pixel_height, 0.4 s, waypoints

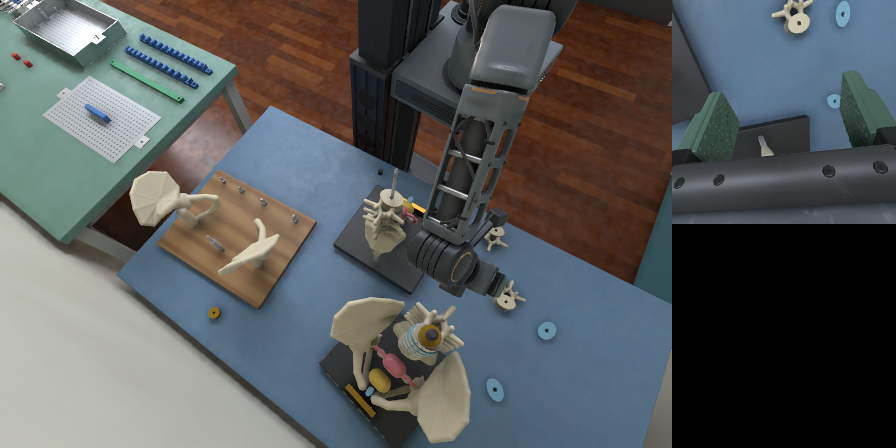R 211 638 172, 51 86 7, 72 -38 -59, 87. Base. Camera 868, -7 91 41, 100 7 0

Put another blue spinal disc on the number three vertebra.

R486310183501575469500 B500500500
